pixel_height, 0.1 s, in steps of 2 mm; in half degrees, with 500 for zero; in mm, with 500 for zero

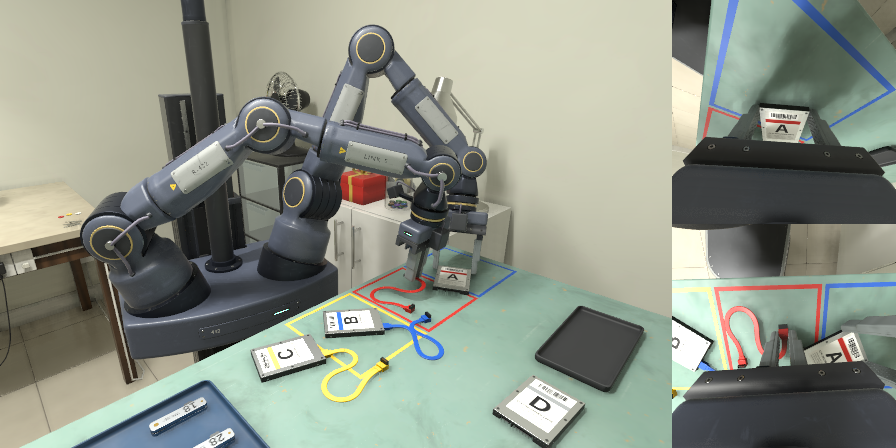R 152 377 734, -13 98 12, 70 0 72, 13. L 253 396 798, -12 94 -33, 94 0 -34, 69. Camera 1262, -1 35 94, 100 1 0

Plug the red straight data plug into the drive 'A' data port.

R414272442500507500487 L454265433500500500490
